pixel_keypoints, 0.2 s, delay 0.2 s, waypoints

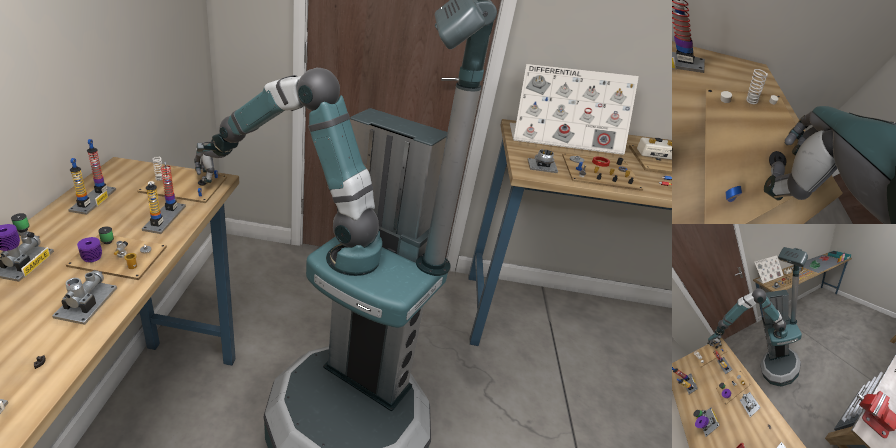R -417 -139 1588, -27 87 40, -54 -48 69, 19, tips 17 23 106, 17 71 107, 6 44 74. Base. Camera 790, 6 -84 -54

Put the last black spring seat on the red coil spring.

R372384505368441507364434502t500500500i500500501m500500499 B500500500
